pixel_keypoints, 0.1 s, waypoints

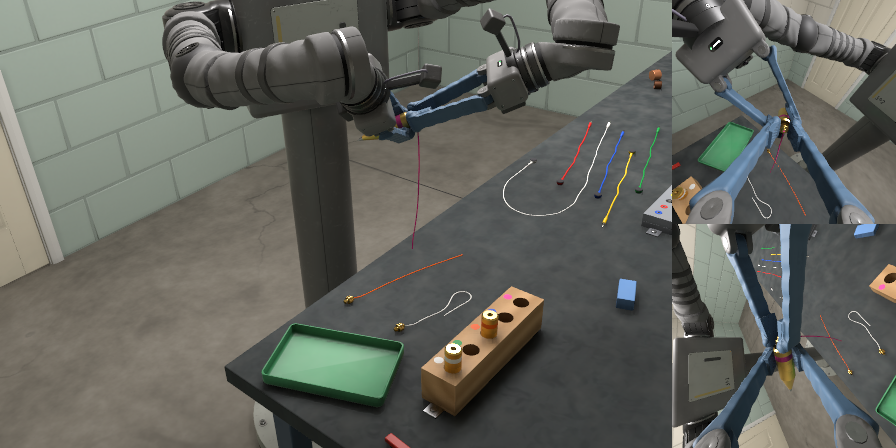R 98 -152 1062, 39 15 91, 22 94 -25, 17. L 123 -163 1045, -85 32 41, 15 -59 79, 12. Camera 1594, -8 -85 -52

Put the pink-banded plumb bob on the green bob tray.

R536314500560342498563360502 L655289500584344498577331502
